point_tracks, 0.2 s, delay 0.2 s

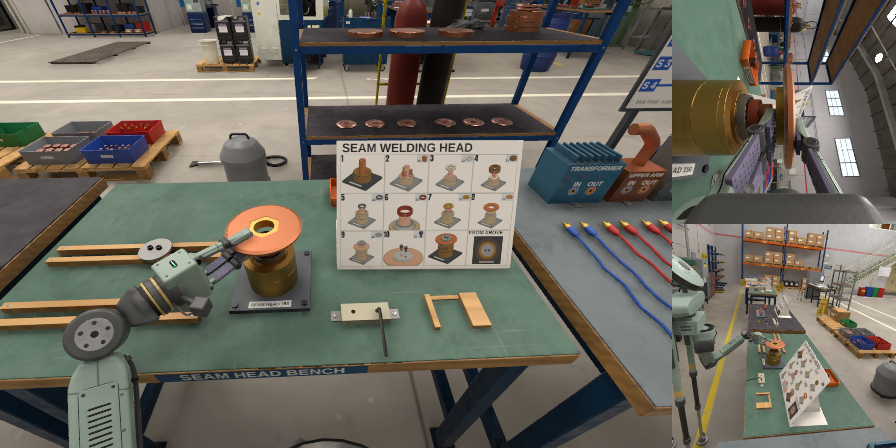R -175 35 549, 67 -50 54, -2 -75 -66, 20. Base. Head -4 40. Camera 537, 0 -76 -64
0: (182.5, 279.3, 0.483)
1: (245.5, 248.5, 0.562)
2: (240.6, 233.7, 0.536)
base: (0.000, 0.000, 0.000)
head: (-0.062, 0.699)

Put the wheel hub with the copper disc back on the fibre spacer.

0: (181.5, 279.8, 0.482)
1: (243.9, 245.7, 0.554)
2: (241.5, 238.1, 0.540)
head: (-0.064, 0.699)
